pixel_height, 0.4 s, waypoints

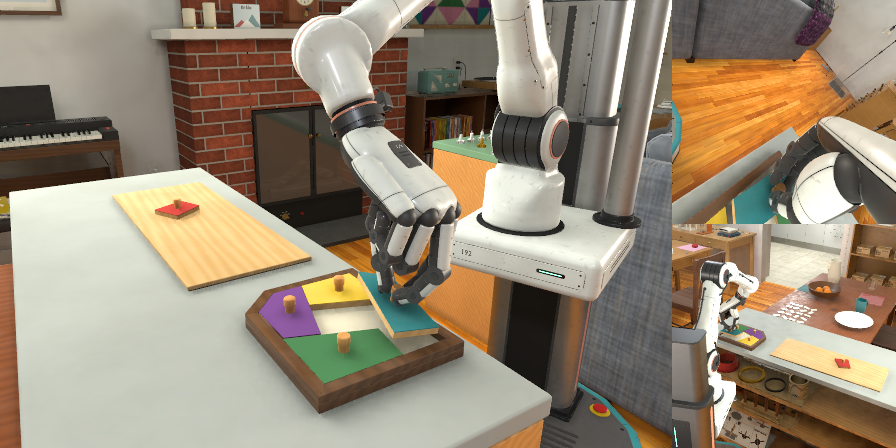R 76 293 596, -14 99 0, 79 12 -60, 5, tips 22 52 176, 34 78 177, 9 78 178, -14 61 79, -31 59 72. Camera 369, 0 34 94, 100 1 0

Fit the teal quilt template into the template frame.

R399290068500498499495t498506498i499499499m500494497r500500500l501500501
